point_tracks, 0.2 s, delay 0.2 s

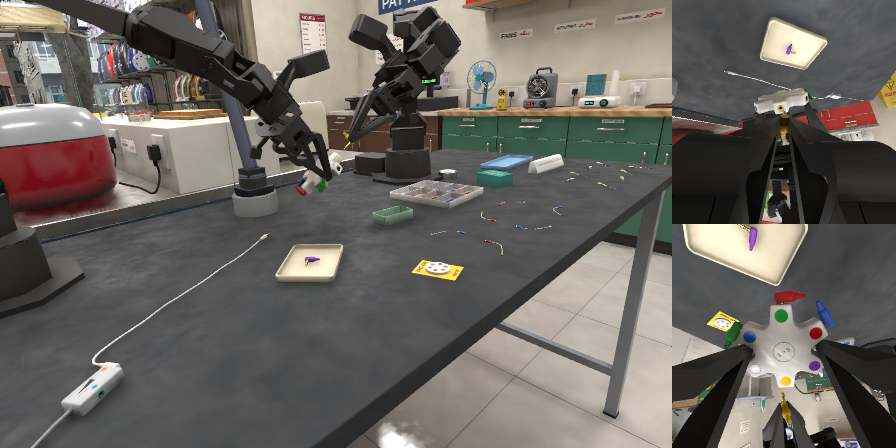R -25 -85 602, 61 61 51, -39 -33 86, 57. L 26 -137 602, -69 73 -4, 22 16 -96, 7. Camera 255, -6 -95 -32
0: (263.4, 108.3, 0.541)
1: (328.2, 173.0, 0.568)
2: (310.2, 162.6, 0.635)
10: (405.0, 77.4, 0.606)
11: (354.0, 132.8, 0.589)
12: (349.5, 133.8, 0.615)

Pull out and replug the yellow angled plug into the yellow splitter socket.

0: (263.3, 108.2, 0.541)
1: (326.9, 172.2, 0.572)
2: (311.3, 163.1, 0.631)
10: (402.0, 78.7, 0.607)
11: (350.4, 134.1, 0.593)
12: (347.1, 134.9, 0.612)
